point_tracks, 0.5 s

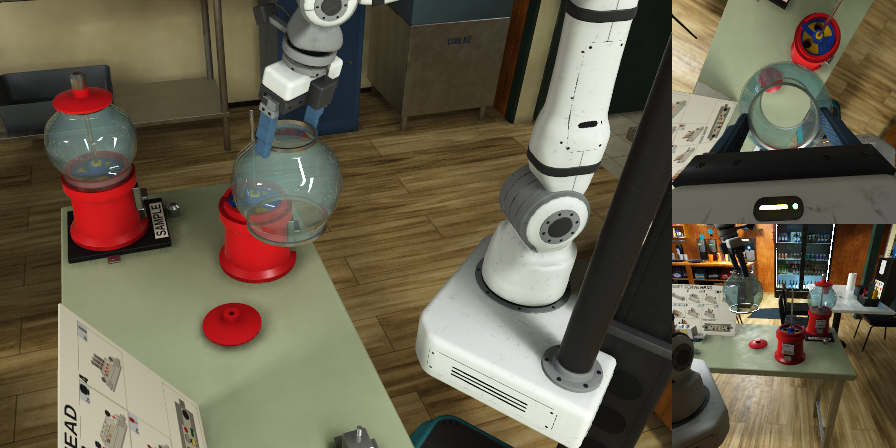R -69 -128 922, -25 68 69, 61 -45 65, 91. Base. Camera 1685, 4 -80 -60
0: (304.8, 62.1, 0.838)
1: (260.2, 147.9, 0.885)
2: (311.6, 120.1, 0.958)
base: (0.000, 0.000, 0.000)

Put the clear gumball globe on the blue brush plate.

0: (288.8, -34.0, 0.835)
1: (246.8, 56.0, 0.885)
2: (294.5, 36.7, 0.952)
